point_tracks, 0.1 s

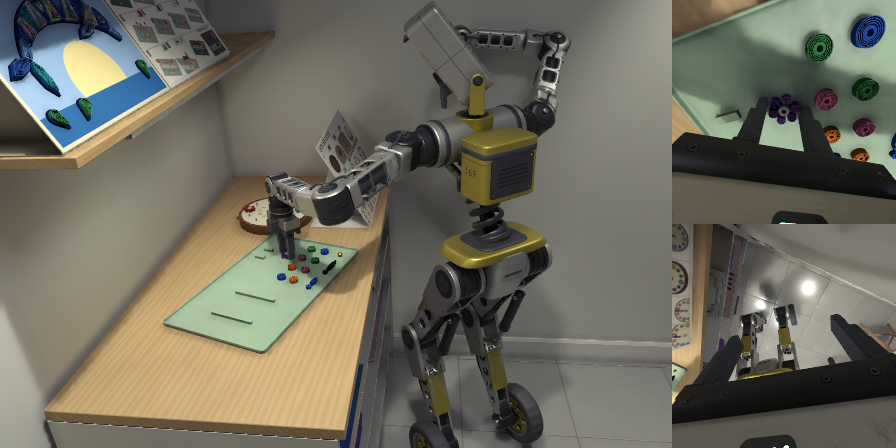R 407 -405 1953, 7 90 44, 90 -25 36, 110. L -140 80 1695, 7 90 44, 54 33 -77, 40. Base. Camera 823, -7 -90 -44
0: (459.1, 63.7, 1.900)
1: (441.8, 104.0, 1.929)
2: (474.3, 97.2, 1.976)
10: (281.4, 213.1, 1.643)
11: (291.2, 254.8, 1.672)
12: (281.2, 247.1, 1.718)
base: (0.000, 0.000, 0.000)

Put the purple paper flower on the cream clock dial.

10: (281.4, 213.1, 1.643)
11: (290.4, 254.2, 1.676)
12: (281.9, 247.7, 1.715)
